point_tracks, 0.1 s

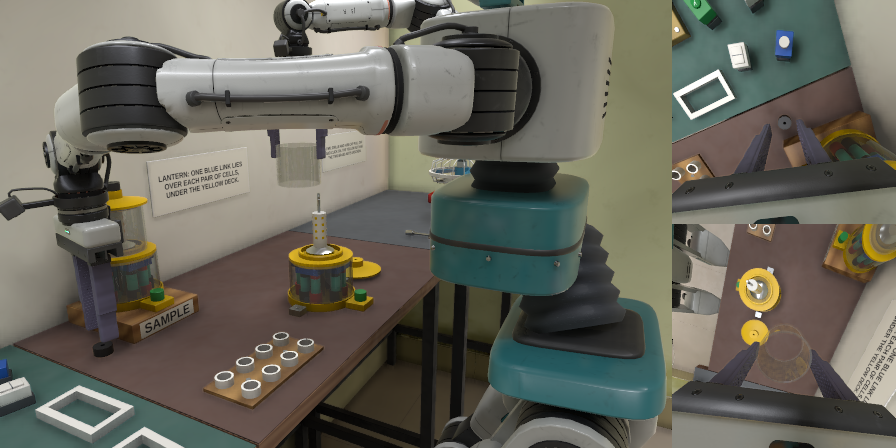R -78 -146 1004, 2 97 25, -94 -7 34, 90. L -351 153 736, 3 97 25, -71 -16 68, 47. Base. Camera 367, -2 -97 -25
0: (294.7, 90.4, 0.973)
1: (322.0, 151.9, 0.985)
2: (272.8, 150.7, 1.022)
10: (88.2, 248.4, 0.707)
11: (91.9, 318.6, 0.759)
12: (109.1, 331.8, 0.713)
base: (0.000, 0.000, 0.000)

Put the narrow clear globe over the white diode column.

0: (299.6, 80.5, 0.924)
1: (328.5, 145.1, 0.937)
2: (277.0, 144.8, 0.970)
10: (88.2, 248.4, 0.707)
11: (91.9, 318.6, 0.759)
12: (109.0, 331.8, 0.713)
